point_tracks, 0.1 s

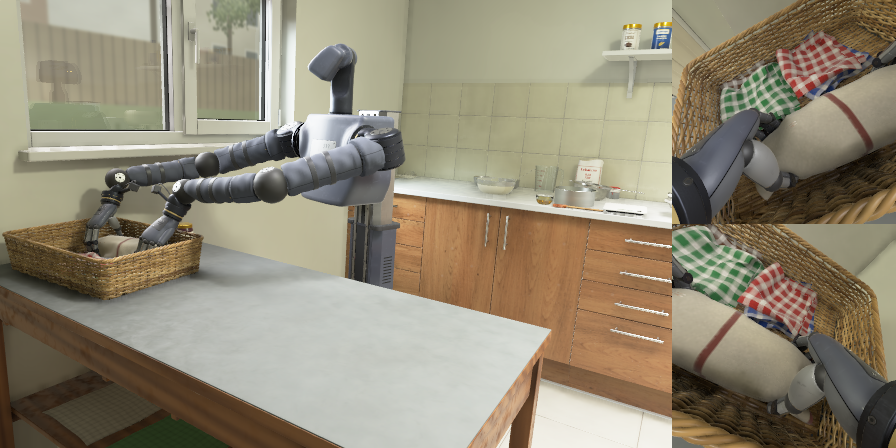R -709 75 1599, 20 95 25, -52 32 -79, 77, tips 10 1 125, 20 96 124, 4 91 125, -12 87 121, -27 88 109. L -540 103 1500, -17 87 46, 52 -32 79, 60, tips 10 -9 124, 20 -86 125, 4 -81 125, -12 -77 122, -27 -80 109. Base. Camera 463, 4 -98 -21
0: (97.5, 210.3, 1.569)
1: (122.6, 241.4, 1.638)
2: (95.6, 252.4, 1.560)
3: (0.010, 0.001, 0.125)
4: (0.020, 0.096, 0.124)
5: (0.004, 0.091, 0.125)
6: (-0.012, 0.087, 0.121)
7: (-0.027, 0.088, 0.109)
10: (152.0, 222.4, 1.444)
11: (162.4, 252.8, 1.532)
12: (140.7, 263.0, 1.468)
13: (0.010, -0.009, 0.124)
14: (0.020, -0.086, 0.125)
15: (0.004, -0.081, 0.125)
16: (-0.012, -0.077, 0.122)
17: (-0.027, -0.080, 0.109)
base: (0.000, 0.000, 0.000)

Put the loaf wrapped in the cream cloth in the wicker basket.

0: (97.7, 211.2, 1.568)
1: (121.3, 242.8, 1.632)
2: (98.6, 252.4, 1.566)
3: (0.015, 0.014, 0.126)
4: (0.021, 0.083, 0.126)
5: (0.005, 0.089, 0.125)
10: (151.5, 222.2, 1.444)
11: (160.3, 253.3, 1.527)
12: (142.5, 261.6, 1.476)
13: (0.015, -0.013, 0.124)
14: (0.021, -0.083, 0.126)
15: (0.004, -0.082, 0.126)
16: (-0.013, -0.078, 0.122)
